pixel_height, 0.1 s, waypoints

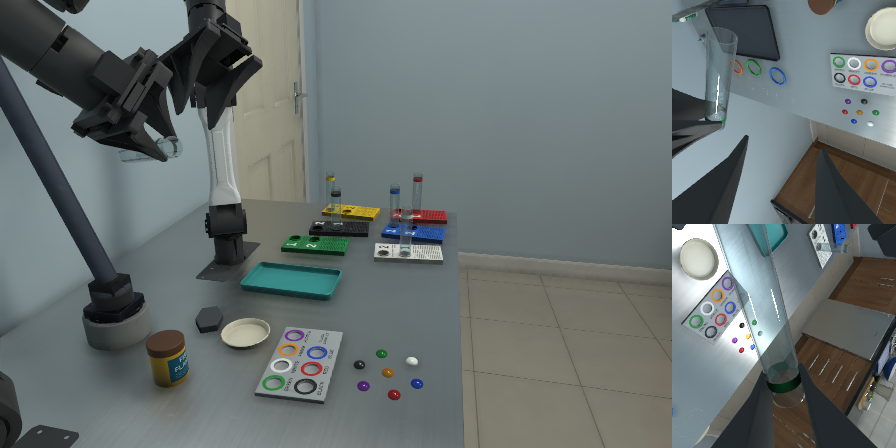R -204 110 534, 60 68 42, 36 -70 62, 24. L -200 92 663, 18 73 -66, 55 48 68, 54. Camera 453, 0 37 93, 100 1 0

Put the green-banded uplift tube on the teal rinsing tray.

R163148339505510508495 L163102379494516498501
